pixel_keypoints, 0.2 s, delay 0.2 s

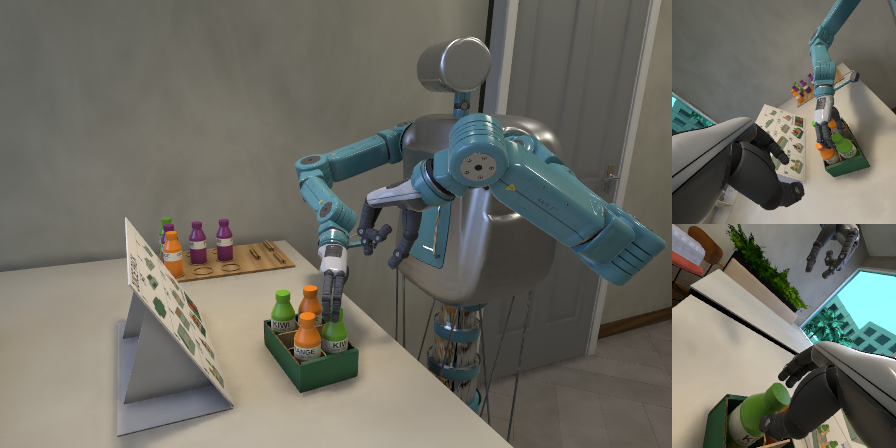R -3 175 945, -4 100 -4, -11 -4 -99, 52, tips 15 13 125, 21 80 126, 4 80 125. L 69 45 721, -17 91 39, 75 37 -54, 17, tips 15 -24 124, 15 -70 125, 6 -43 74. Base. Camera 1408, 2 -96 -27

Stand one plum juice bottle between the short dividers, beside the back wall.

R495516508495602509490608510t500499500i500500500m500500500 Lt500500500i500500500m500500500 B500500500
